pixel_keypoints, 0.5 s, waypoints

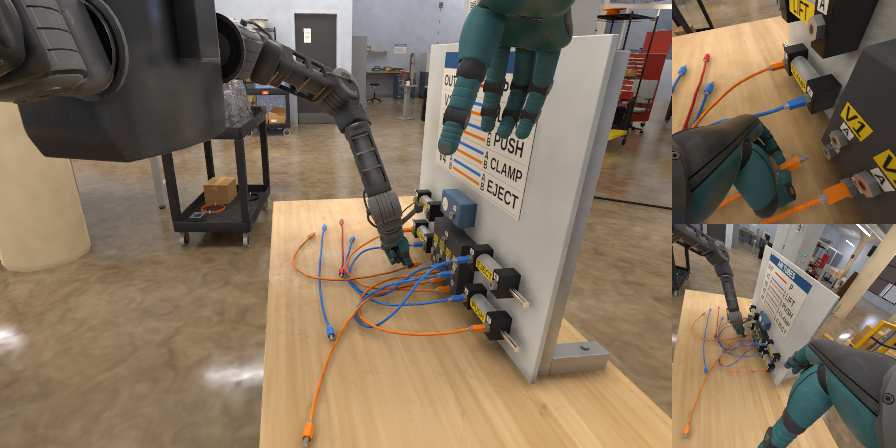R 123 -83 362, -15 87 47, 60 -31 74, 96, tips 15 -12 123, 21 106 124, 4 106 125, -13 107 122. L 203 125 1138, 42 91 9, 12 4 -99, 1, tips 18 -35 107, 18 -58 108, 6 -44 63, -10 -42 56. Base. Camera 575, 0 -92 -38

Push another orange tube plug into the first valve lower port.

R686133501t500500500 L556508501574567505572565497t503478485i505521485m500500500r500500500 B500500500
